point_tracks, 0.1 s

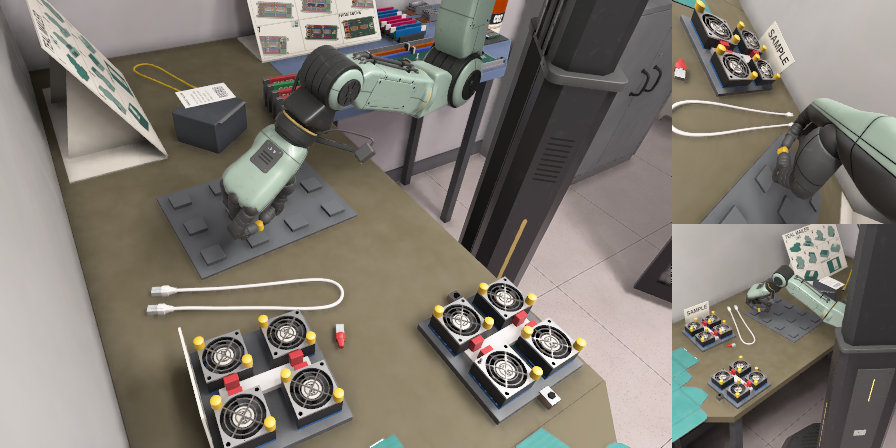R -130 5 744, -26 58 78, -64 50 -58, 1, tips 22 41 128, 24 68 130, 8 54 76, -13 52 68. Base. Camera 594, 5 -72 -69
0: (264.5, 177.2, 0.651)
1: (259.1, 222.6, 0.750)
2: (249.4, 229.2, 0.738)
3: (0.022, 0.041, 0.128)
4: (0.024, 0.068, 0.130)
5: (0.008, 0.054, 0.076)
6: (-0.013, 0.052, 0.068)
base: (0.000, 0.000, 0.000)

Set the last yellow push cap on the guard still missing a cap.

0: (296.2, 190.2, 0.632)
1: (284.9, 236.3, 0.729)
2: (276.8, 243.6, 0.717)
3: (0.023, 0.045, 0.126)
4: (0.025, 0.065, 0.128)
